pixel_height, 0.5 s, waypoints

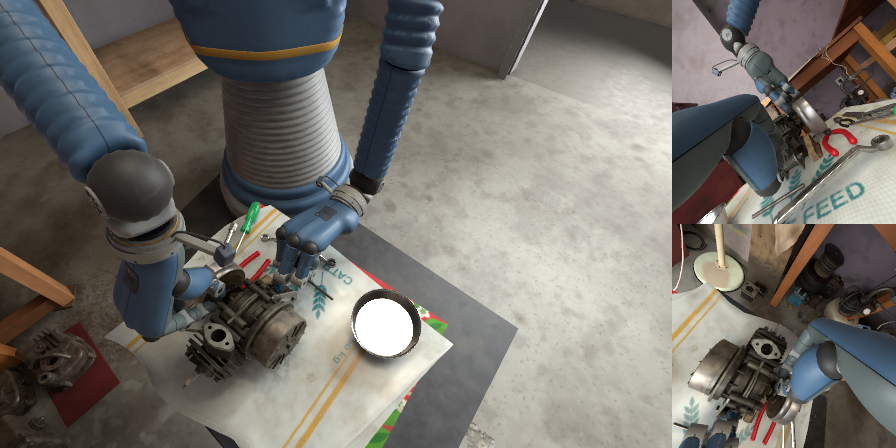R -236 589 234, 22 90 37, -62 42 -67, 0, tips 26 57 198, 30 89 200, 11 70 108, -18 66 95. L -111 669 303, -36 70 -61, 48 70 52, 0, tips 37 -70 129, 31 -81 199, 10 -70 119, -18 -65 106. Camera 722, 1 82 57, 100 -1 0

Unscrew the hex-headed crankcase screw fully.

R210297135461499530501t502513496i502488496m500502493r500502495 L284284038502500498500t501499499i502508497r500500500
